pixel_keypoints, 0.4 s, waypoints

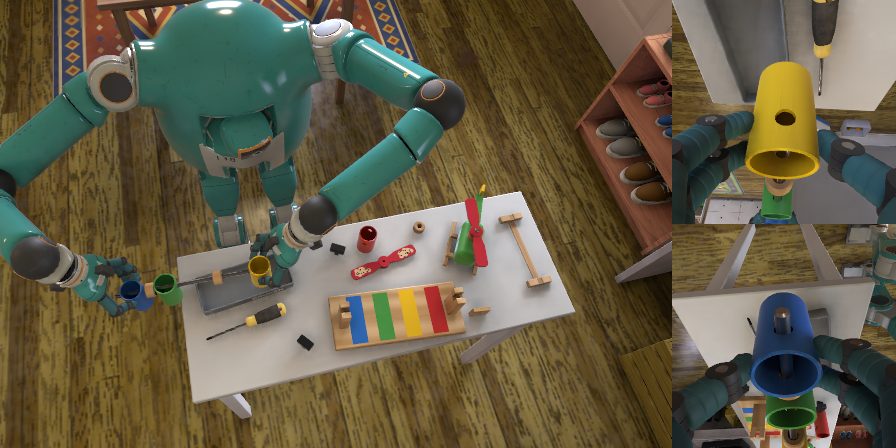R -425 140 1047, 32 35 88, -20 -88 43, 36, tips 0 -27 145, 12 26 146, -12 26 146. L -162 95 1095, -55 47 69, 23 88 -42, 38, tips 0 28 145, 12 -27 146, -12 -26 146. Base. Camera 1238, 6 -44 -90

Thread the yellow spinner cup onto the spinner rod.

R252576500296613503295585497t500535484i500475492m500473490 L433532494410582497407555492t500479493i500517495m500516496 B500500500
